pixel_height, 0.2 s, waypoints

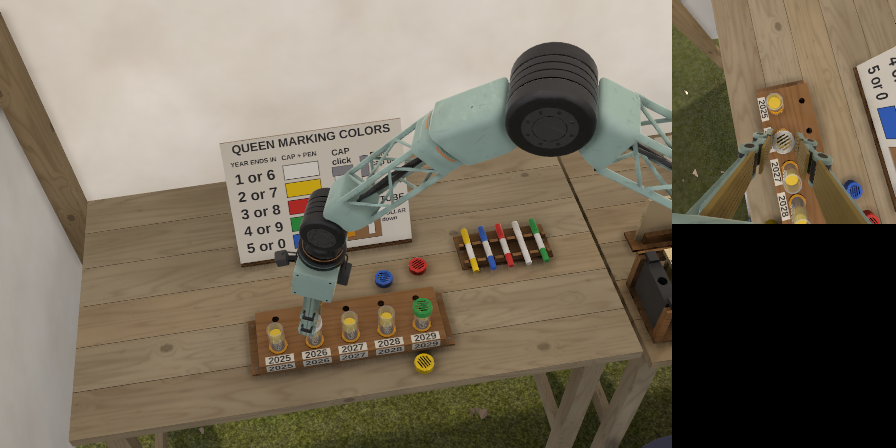R -138 1412 912, -17 98 4, 22 0 98, 41. Base. Camera 1540, -5 77 64, 100 6 0

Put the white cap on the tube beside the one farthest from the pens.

R310318122500500500479 B500500500
